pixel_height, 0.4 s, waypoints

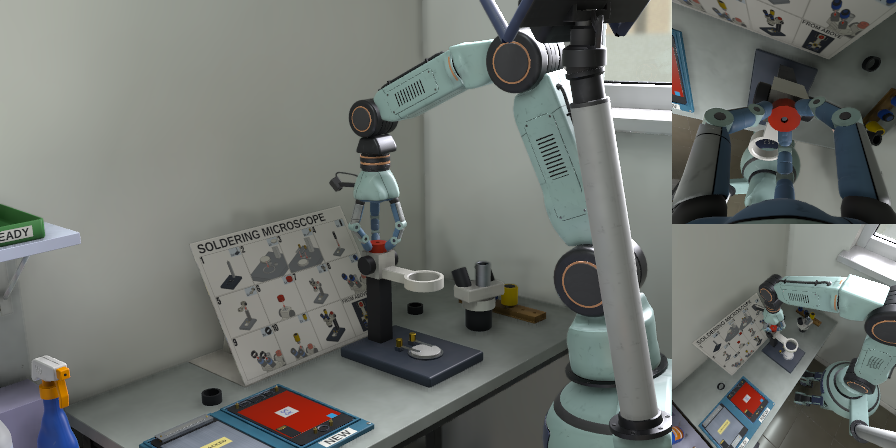R 66 444 1634, 0 100 -1, 85 0 53, 30, tips 0 -23 145, 21 10 145, -19 12 146. Base. Camera 673, -1 24 97, 100 4 0

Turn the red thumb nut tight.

R377242228500516500485t500530482i461484472m534475471 B500500500
